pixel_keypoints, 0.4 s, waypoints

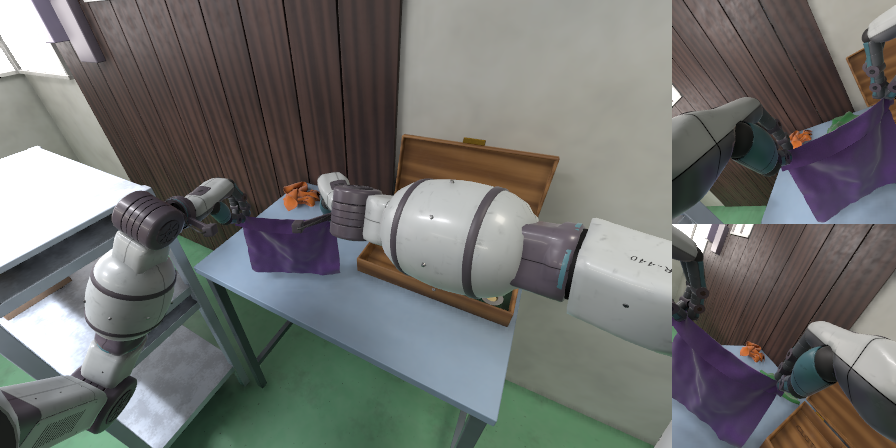R -14 -28 768, -5 42 91, -13 -90 41, 0, tips 19 50 154, 30 61 154, 7 61 155. L -240 -21 783, 23 41 88, -13 91 -39, 0, tips 24 -54 151, 32 -70 155, 6 -63 152. Base. Camera 1554, -8 -79 -61

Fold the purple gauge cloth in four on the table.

R496441498494485499493474499t507537483i498476488m500488493 L376449495403490497405479496t502473487i496522490m500506497 B500500500
